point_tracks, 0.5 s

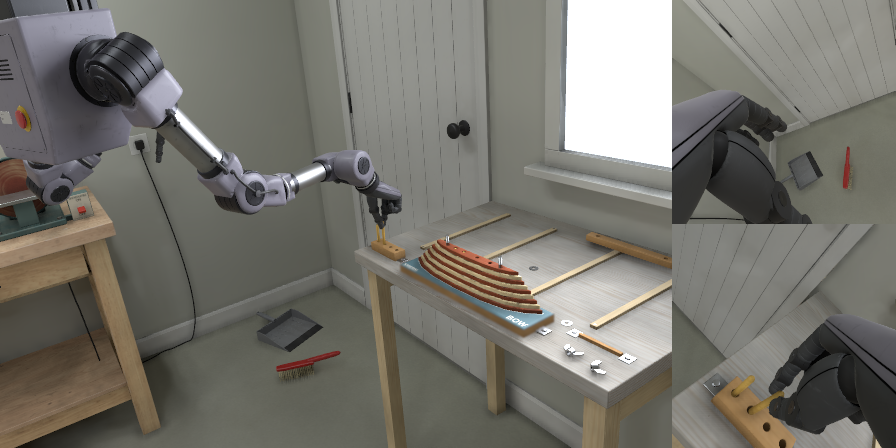R 130 -4 1550, 12 92 36, 70 -34 63, 0, tips 13 38 124, 21 54 126, 5 43 70, -11 40 62, -27 38 56. L -500 -218 1752, 13 92 37, -65 36 -67, 96, tips 15 12 123, 26 -105 124, 5 -106 125, -16 -106 122, -39 -100 104. Base. Camera 661, -13 -92 -36
0: (378.0, 180.0, 1.507)
1: (379.9, 222.9, 1.544)
2: (384.6, 220.4, 1.556)
3: (0.013, 0.038, 0.124)
4: (0.021, 0.054, 0.126)
5: (0.005, 0.043, 0.070)
6: (-0.011, 0.040, 0.062)
7: (-0.027, 0.038, 0.056)
10: (164.6, 114.3, 1.708)
11: (157.8, 158.0, 1.713)
12: (189.2, 147.6, 1.791)
13: (0.015, 0.012, 0.123)
14: (0.026, -0.105, 0.124)
15: (0.005, -0.106, 0.125)
16: (-0.016, -0.106, 0.122)
17: (-0.039, -0.100, 0.104)
base: (0.000, 0.000, 0.000)

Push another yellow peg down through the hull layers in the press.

0: (389.3, 162.6, 1.441)
1: (391.0, 207.8, 1.477)
2: (395.8, 205.4, 1.490)
3: (0.017, 0.050, 0.120)
4: (0.020, 0.041, 0.121)
5: (0.005, 0.043, 0.064)
6: (-0.011, 0.041, 0.058)
7: (-0.027, 0.039, 0.053)
10: (164.7, 114.3, 1.708)
11: (157.9, 158.0, 1.713)
12: (189.3, 147.7, 1.791)
17: (-0.040, -0.100, 0.104)
